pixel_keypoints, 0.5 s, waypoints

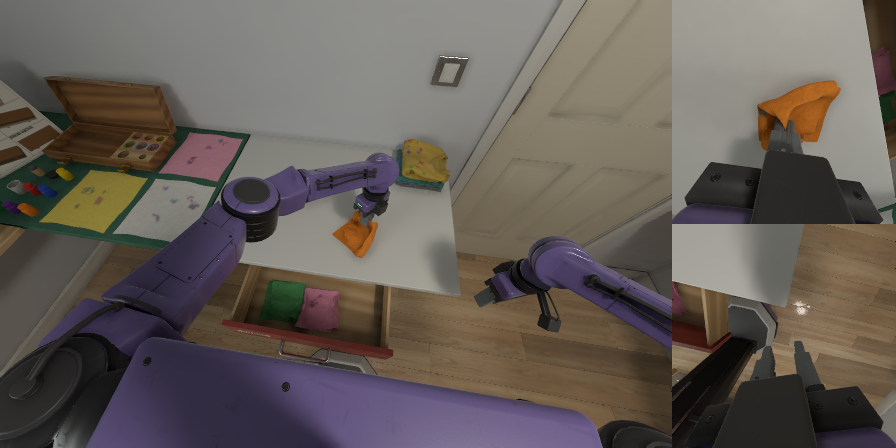R 372 183 611, -10 56 82, 97 -14 21, 30. L 95 -11 786, -8 59 80, -76 49 -43, 2. Base. Head 9 57. Camera 1520, 0 -54 -84

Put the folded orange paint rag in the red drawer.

R658565536610584533629584541 L534453502525497497532490502 B500500500
